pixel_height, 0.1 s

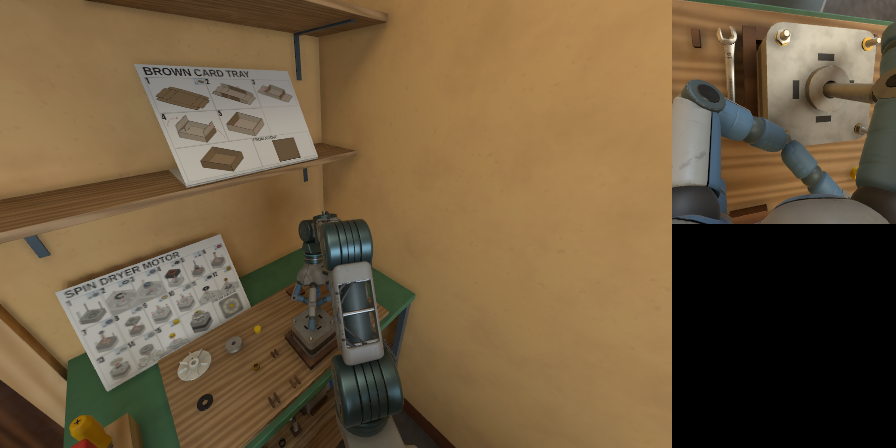R -67 629 534, 2 92 -40, -100 2 -1, 2, tips 0 -10 127, 110 0 149, 0 10 127, -110 0 149. Base. Camera 728, 0 50 87, 100 0 0

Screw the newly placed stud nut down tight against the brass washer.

R314309099500556502498t500506495i493500504m500492493r507500504 B500500500
